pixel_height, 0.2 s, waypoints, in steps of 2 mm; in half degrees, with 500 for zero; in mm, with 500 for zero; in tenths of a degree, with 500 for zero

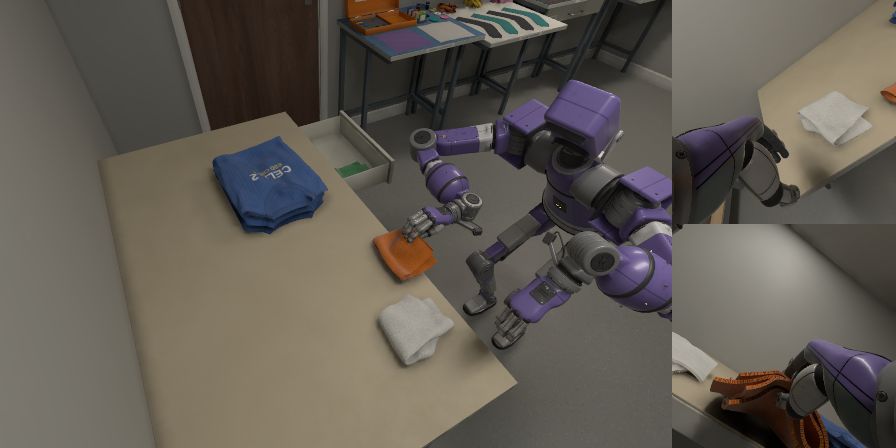R 234 832 726, -74 54 -41, -47 -84 -26, 6, tips 17 41 122, 21 62 126, 3 62 125, -13 57 122. L 404 764 429, 0 100 0, 87 0 49, 42, tips 15 -18 124, 21 -75 126, 4 -76 125, -13 -76 122. Base. Camera 1697, 1 73 69, 100 -2 0

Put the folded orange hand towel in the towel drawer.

R411235442507500488494t501520492i499483493m501492497r500498500 L511320466500500500501t500500500i500500500m500500500r500500500 B500500500
